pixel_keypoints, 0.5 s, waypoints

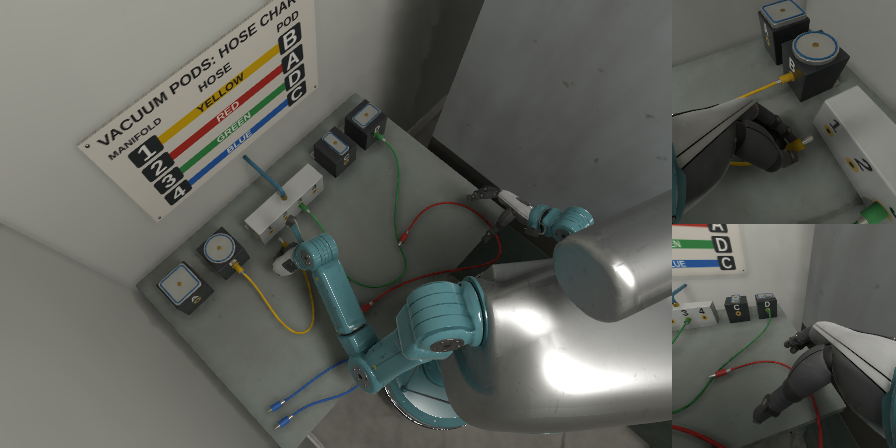R 367 -17 1130, -63 38 68, -18 -92 36, 96, tips 15 -12 123, 21 106 124, 4 106 125. L -129 70 1176, -5 -29 96, 67 -72 -19, 9, tips 14 -32 124, 24 -56 126, 6 -56 125. Base. Camera 1181, 1 -35 -94

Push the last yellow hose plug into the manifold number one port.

R683459500 L445559508450531508446538507t502485496i498508497m500505497 B500500500
